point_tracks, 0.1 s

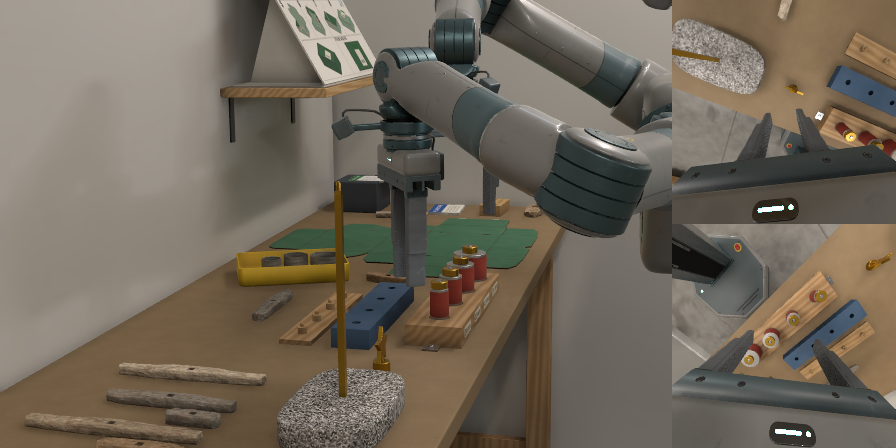R 185 -22 1745, 2 98 19, -93 9 -36, 111. L 97 64 1479, 3 98 19, -24 -18 95, 45. Base. Camera 1290, -2 -98 -19
0: (453.7, 132.1, 1.723)
1: (490.5, 205.4, 1.769)
2: (415.7, 212.4, 1.722)
10: (407.0, 181.4, 1.456)
11: (400.9, 265.9, 1.510)
12: (415.7, 276.9, 1.447)
base: (0.000, 0.000, 0.000)

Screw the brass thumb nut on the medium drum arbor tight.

0: (459.8, 116.3, 1.765)
1: (497.5, 187.5, 1.817)
2: (421.2, 195.6, 1.758)
10: (406.9, 181.2, 1.456)
11: (400.8, 265.7, 1.510)
12: (415.6, 276.6, 1.448)
